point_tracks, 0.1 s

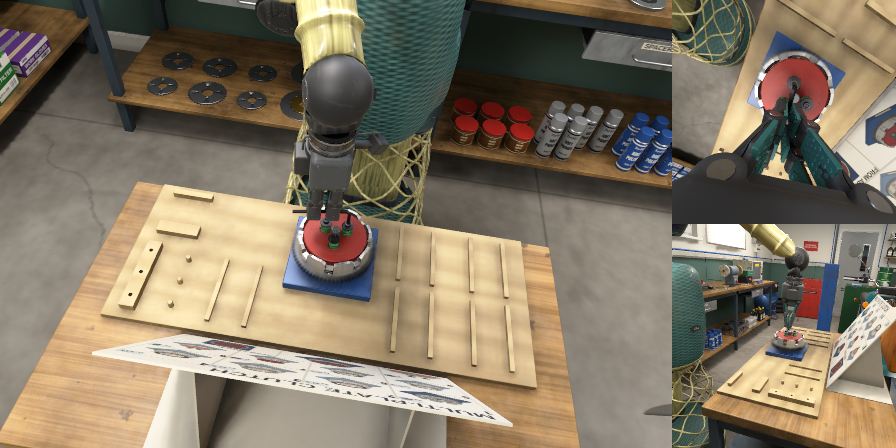R -20 -25 794, -10 59 81, 4 81 -58, 4. Camera 752, 8 -62 -78
0: (328.9, 154.2, 0.697)
1: (322.2, 200.9, 0.801)
2: (322.7, 213.0, 0.787)

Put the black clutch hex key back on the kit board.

0: (329.3, 153.5, 0.698)
1: (322.6, 200.8, 0.801)
2: (322.5, 210.8, 0.790)
